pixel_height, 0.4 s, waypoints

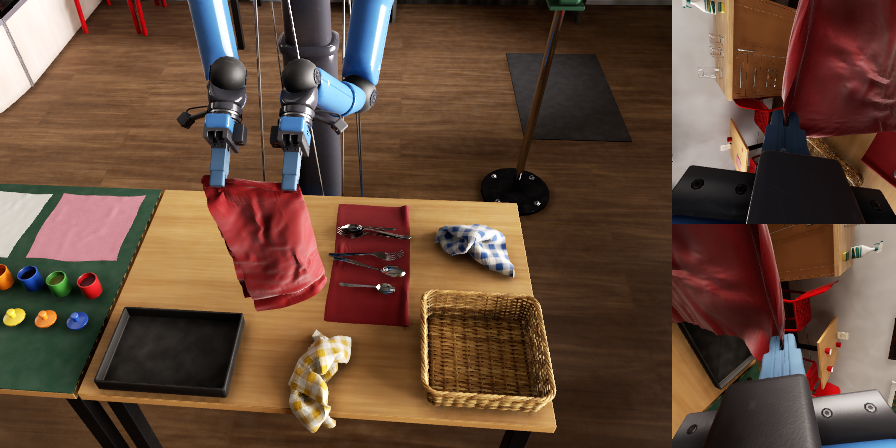R -255 755 858, -7 54 -84, -6 -84 -54, 3. L -114 756 843, -10 54 -83, 6 84 54, 4. Base. Camera 1156, -2 72 70, 100 3 0

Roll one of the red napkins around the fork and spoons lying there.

R213190376500501501497 L286193376500499499496 B500500500
